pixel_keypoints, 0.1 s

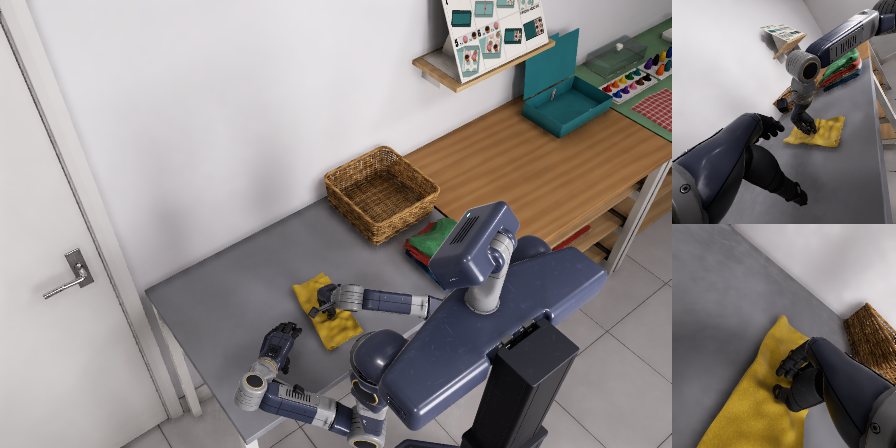R -26 268 1910, -1 67 74, -46 -66 59, 15, tips 15 32 124, 21 59 126, 4 64 126, -13 64 124, -30 65 111. L -119 337 1681, 17 25 95, -27 94 -20, 96, tips 15 9 124, 21 -103 125, 4 -103 126, -12 -104 122, -27 -100 104. Base. Camera 2389, 0 -69 -73

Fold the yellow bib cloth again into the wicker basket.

R490595502496642496485617507t500480500i500520498m501516499r501510498l502513499 L443683500448716501461657500t500500500i500500500m500500500r500500500l500499499 B500500500
